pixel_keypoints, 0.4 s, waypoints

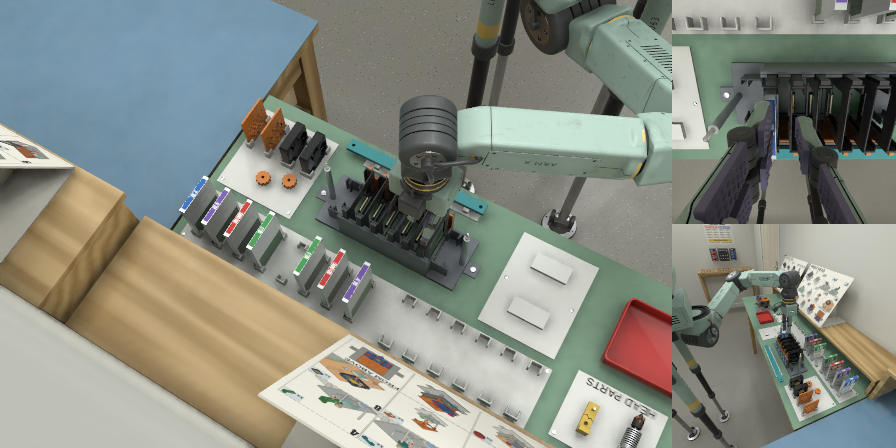R 128 -11 1083, 9 38 92, -85 -45 27, 19. Base. Camera 1146, -9 -39 -92

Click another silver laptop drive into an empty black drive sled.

R470476502492536501467516502 B500500500
